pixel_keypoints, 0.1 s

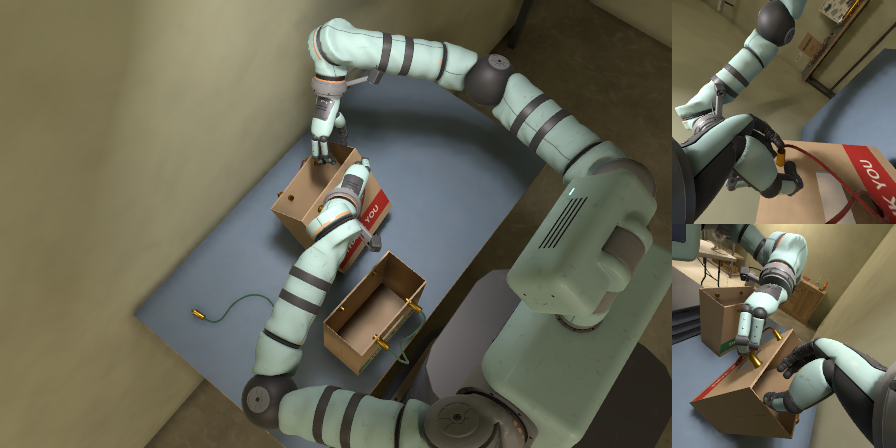R 2 -140 1245, 28 55 79, -55 76 -34, 31, tips 13 18 105, 17 62 105, 3 62 105. L 37 -78 1238, -3 0 100, -34 94 -1, 12, tips 14 -23 90, 14 -58 92, 5 -36 62. Base. Camera 1310, 0 -39 -92

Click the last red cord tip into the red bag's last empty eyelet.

R481324501508373501492406500t500499500i501500500m500500500 L518446498511463498513443498t500500500i500502499m500500500 B500500500
